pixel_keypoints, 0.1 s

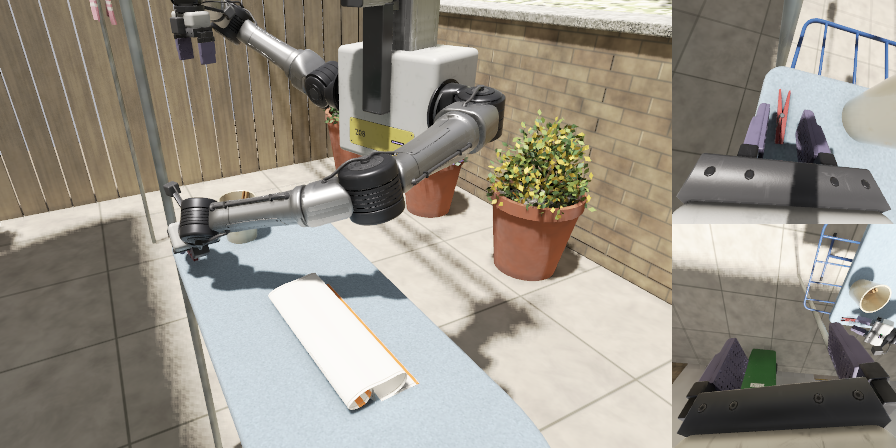R -348 -418 1192, 2 88 48, 71 32 -63, 94. L -317 39 1043, -37 26 89, 86 -26 43, 33. Base. Camera 1444, -2 -88 -48

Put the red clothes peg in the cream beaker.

R353171500 L362513511 B500500500
